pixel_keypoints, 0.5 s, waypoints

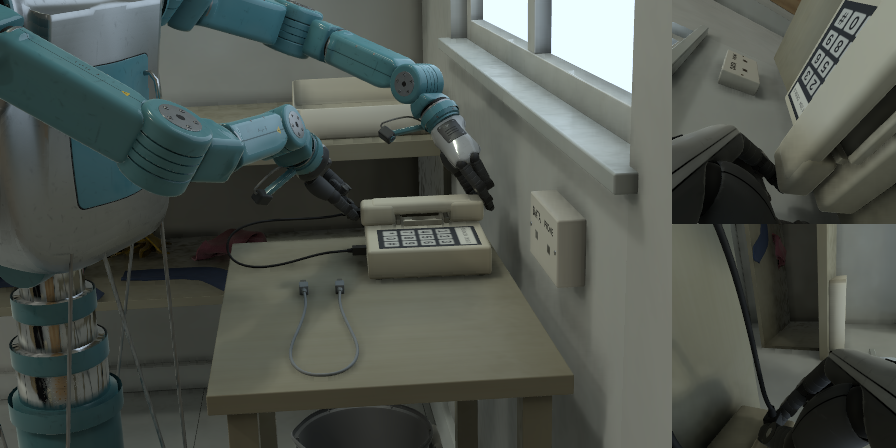R 28 -22 1693, 70 65 28, -12 -28 95, 0, tips 21 41 123, 16 62 125, 7 45 63. L 232 -39 1724, 44 85 28, -24 -19 95, 19, tips 15 -25 125, 14 -74 126, 6 -44 75. Base. Camera 511, -4 -96 -27

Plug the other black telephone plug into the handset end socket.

R464404502520482498518476501t500536479i507462478m500500500 L610370500637465498643470502t500500500i503517498m500500500 B500500500
